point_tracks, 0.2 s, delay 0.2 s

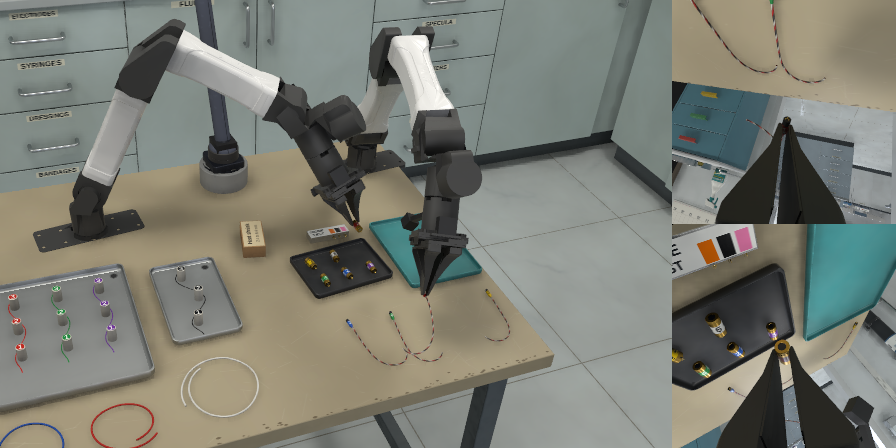R 31 -10 1559, 49 84 23, 83 -53 17, 10. L 147 106 1382, -11 99 -8, 98 12 15, 5. Camera 991, 7 -80 -59
0: (319.7, 162.0, 1.531)
1: (344.7, 221.9, 1.556)
2: (358.2, 213.2, 1.561)
10: (432.0, 215.2, 1.392)
11: (431.8, 288.2, 1.384)
12: (417.2, 286.6, 1.381)

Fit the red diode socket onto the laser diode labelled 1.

0: (294.2, 144.4, 1.506)
1: (311.4, 208.7, 1.527)
2: (324.5, 203.6, 1.528)
10: (403.5, 213.3, 1.378)
11: (386.8, 284.9, 1.370)
12: (375.6, 281.2, 1.366)
